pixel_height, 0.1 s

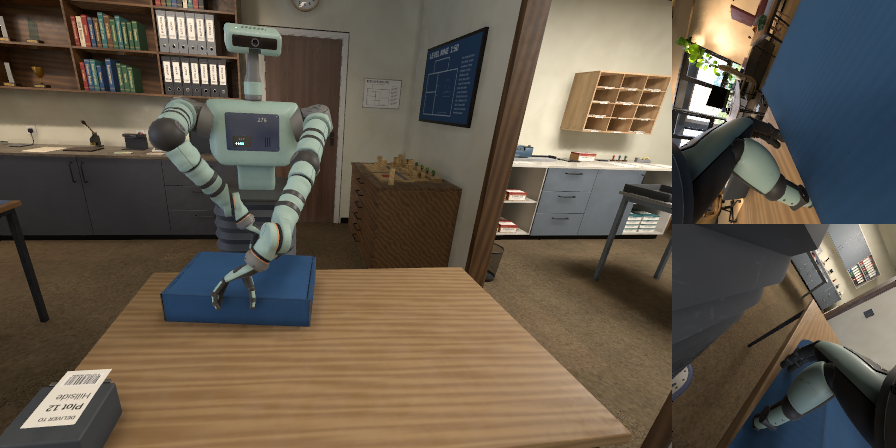R -235 506 1028, 1 99 -14, 99 0 10, 68, tips 13 -1 105, 18 77 106, 4 81 105. L -233 492 698, 1 95 -31, 100 1 7, 70, tips 13 2 104, 18 -81 105, 4 -81 105. Base. Camera 566, 2 35 94, 100 -5 0

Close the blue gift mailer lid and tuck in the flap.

R262254058500500500472t500520500i499489500m500494500 L235304073500500500501t500500500i500500500m500500500 B500500500
